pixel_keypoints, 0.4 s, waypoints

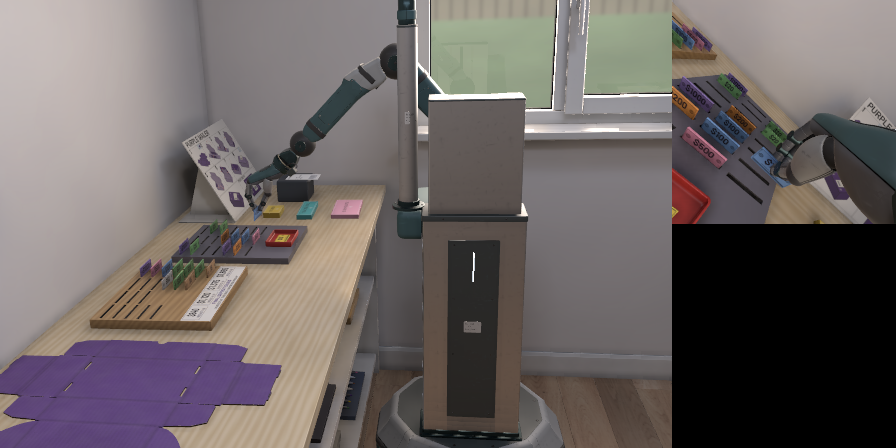R -233 -52 2148, -11 93 35, -98 -16 9, 0, tips 15 40 124, 23 55 125, 6 54 125. Base. Camera 698, -4 -95 -31

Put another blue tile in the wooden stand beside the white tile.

R378409530382465532375464532t501507498i499497499m500497499 B500500500
